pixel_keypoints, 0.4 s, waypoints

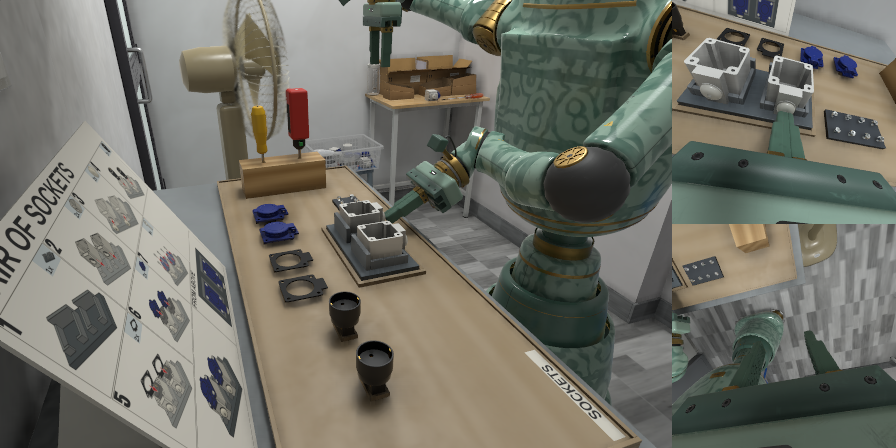R 103 -384 1027, 2 90 44, -31 -42 85, 54. L 103 -15 814, -81 58 1, -30 -43 85, 0. Base. Camera 1236, -2 -90 -44

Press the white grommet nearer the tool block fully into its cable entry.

R543170500548257500537253500 L599432496545485495549492495
